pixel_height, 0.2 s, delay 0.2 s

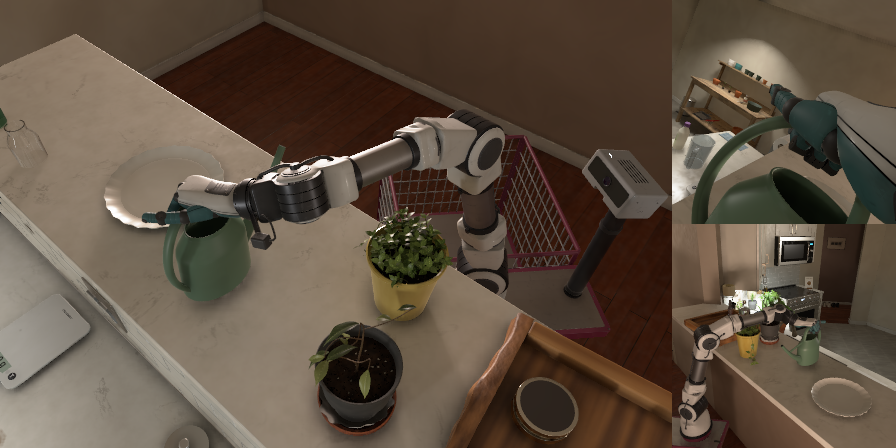R -266 669 578, -58 81 2, -78 -57 28, 0, tips 65 95 79, 23 47 62, 5 47 59, -13 46 59. Camera 840, 0 75 66, 100 0 0

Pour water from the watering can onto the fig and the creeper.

R198218195503499505500t500500500i500500498m500501496r500501498
